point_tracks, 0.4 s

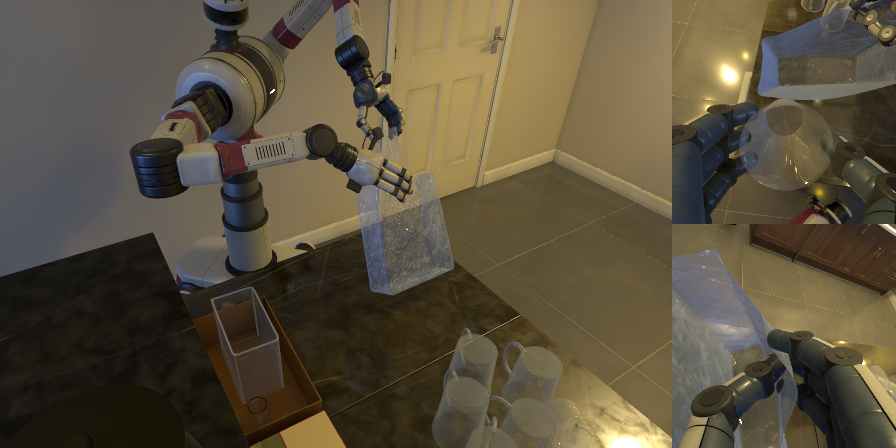R 156 -81 1089, 84 40 37, 39 4 -92, 0, tips 0 -7 146, 23 -3 145, 0 7 149, -23 -1 145. L 132 -241 1256, 38 92 -3, -83 33 -46, 57, tips 0 40 145, 23 -29 146, 0 -35 147, -23 -28 146. Camera 873, 0 -81 -58
0: (359.8, 165.0, 1.045)
1: (400.3, 188.1, 1.098)
2: (404.8, 187.9, 1.080)
3: (0.000, -0.007, 0.146)
4: (0.023, -0.003, 0.145)
5: (0.000, 0.007, 0.149)
6: (-0.023, -0.001, 0.145)
10: (367.2, 91.0, 1.259)
11: (373.0, 135.8, 1.238)
12: (395.5, 129.0, 1.274)
13: (0.000, 0.040, 0.145)
14: (0.023, -0.029, 0.146)
15: (0.000, -0.035, 0.147)
16: (-0.023, -0.028, 0.146)

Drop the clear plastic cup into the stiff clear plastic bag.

0: (364.2, 177.0, 1.098)
1: (401.3, 197.5, 1.157)
2: (406.2, 196.9, 1.139)
3: (0.000, 0.004, 0.140)
4: (0.023, -0.004, 0.145)
5: (0.000, -0.006, 0.144)
10: (365.9, 89.1, 1.258)
11: (374.0, 132.6, 1.236)
12: (392.5, 127.4, 1.264)
13: (0.000, 0.030, 0.144)
14: (0.023, -0.025, 0.146)
15: (0.000, -0.024, 0.145)
16: (-0.023, -0.027, 0.146)
